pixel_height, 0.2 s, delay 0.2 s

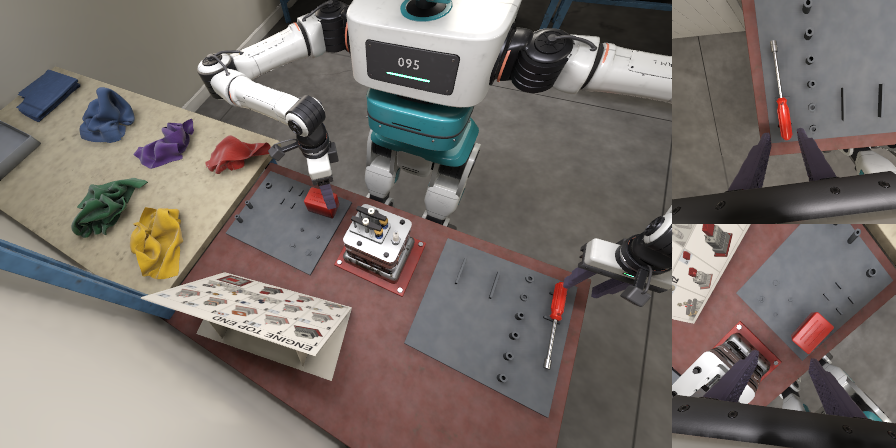R -124 681 466, 0 100 -1, -16 1 99, 84. L 444 744 194, 0 100 0, -90 0 43, 44. Base. Camera 866, -13 88 47, 99 15 0

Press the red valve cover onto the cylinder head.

R318189116501558500500 L582286122500500500500 B500500500
